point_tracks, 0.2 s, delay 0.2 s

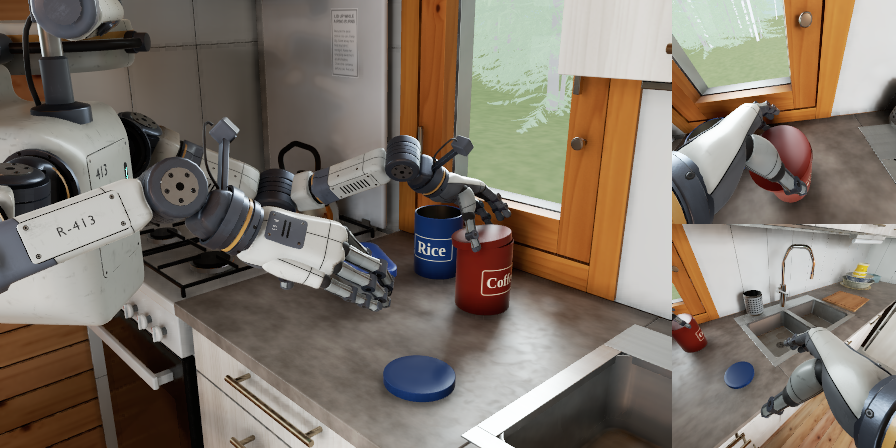R -1 64 738, 28 58 76, 95 -5 -31, 96, tips 15 -12 123, 21 103 125, 4 106 126, -12 107 122, -28 104 103. L 277 13 1162, 49 87 8, -57 39 -72, 96, tips 15 14 122, 21 -119 116, 4 -119 118, -13 -100 121, -28 -116 93. Camera 534, -2 -95 -32
0: (299.9, 217.7, 0.646)
1: (286.8, 280.5, 0.756)
2: (383.1, 277.9, 0.720)
3: (0.015, -0.012, 0.123)
4: (0.021, 0.103, 0.125)
5: (0.004, 0.106, 0.126)
6: (-0.012, 0.107, 0.122)
7: (-0.028, 0.104, 0.103)
10: (457.4, 172.3, 1.152)
11: (475.6, 243.9, 1.121)
12: (501.5, 218.0, 1.204)
13: (0.015, 0.014, 0.122)
14: (0.021, -0.119, 0.116)
15: (0.004, -0.119, 0.118)
16: (-0.013, -0.100, 0.121)
17: (-0.028, -0.116, 0.093)

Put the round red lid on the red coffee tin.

0: (299.9, 217.8, 0.646)
1: (286.8, 280.5, 0.756)
2: (383.1, 278.0, 0.720)
3: (0.015, -0.013, 0.123)
4: (0.021, 0.106, 0.124)
10: (453.5, 177.0, 1.158)
11: (476.6, 246.7, 1.122)
12: (501.8, 219.7, 1.205)
13: (0.013, 0.005, 0.124)
16: (-0.012, -0.091, 0.122)
